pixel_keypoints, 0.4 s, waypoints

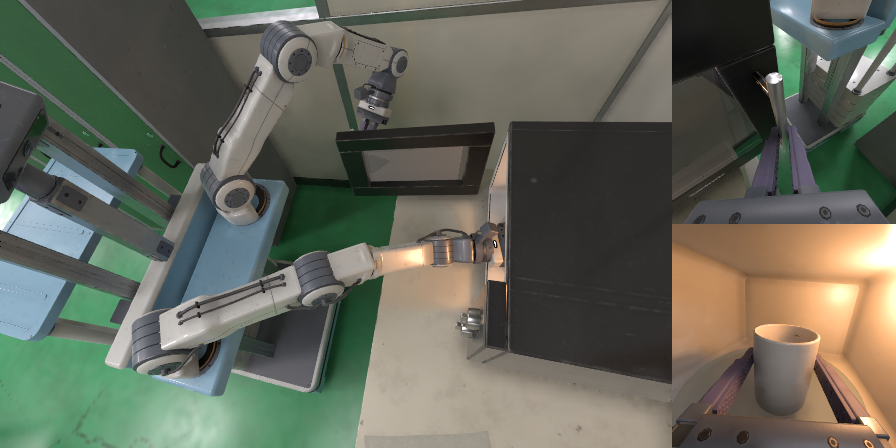R 474 44 709, 98 -7 -17, -2 89 -45, 80. L 62 -192 912, -31 87 38, -77 -47 44, 12. Camera 1701, -23 -44 -87

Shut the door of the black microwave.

R649534504702499504714562504 L537331501519393498524398503
